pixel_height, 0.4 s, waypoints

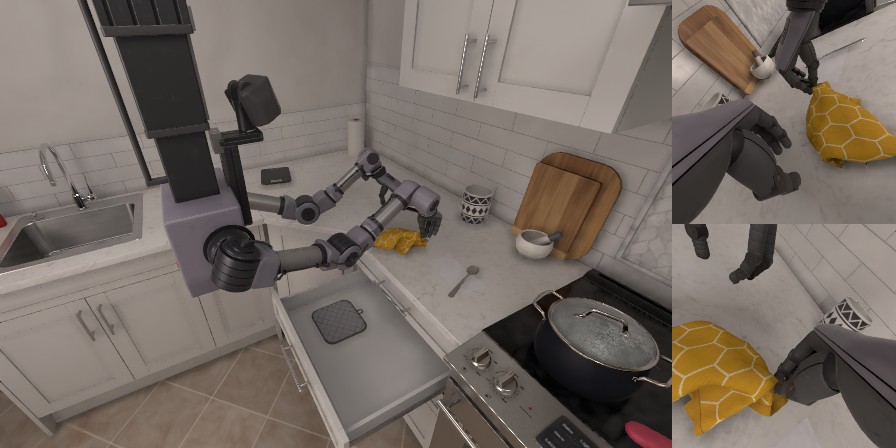R 312 688 1004, -1 100 -1, 48 1 88, 0, tips 14 43 124, 21 54 126, 5 48 126, -11 47 122, -28 49 109. L 208 645 1146, 1 100 0, -94 0 33, 33, tips 15 -23 124, 23 -71 125, 5 -71 125, -13 -71 122, -33 -72 109. Base. Camera 1052, -1 53 85, 100 3 0

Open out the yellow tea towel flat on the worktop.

R425215448500497500500t503521491i499486494m500493496r499501500l500500500 L390205407500500500501t500500500i500500500m500500500r500500500l500500500 B500500500
